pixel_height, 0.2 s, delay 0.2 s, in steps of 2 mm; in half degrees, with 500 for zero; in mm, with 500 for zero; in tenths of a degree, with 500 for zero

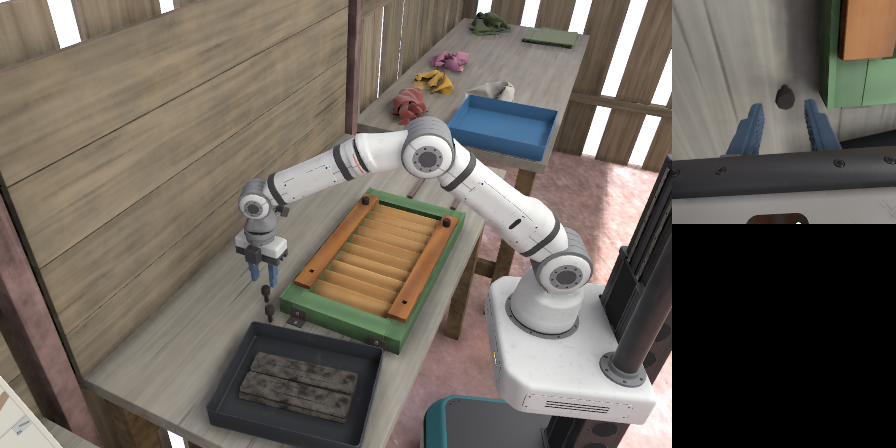R -155 855 965, 1 100 0, 90 -1 -43, 40. Base. Camera 1733, 1 58 81, 100 -2 0

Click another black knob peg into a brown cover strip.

R264286425500500500490 B500500500
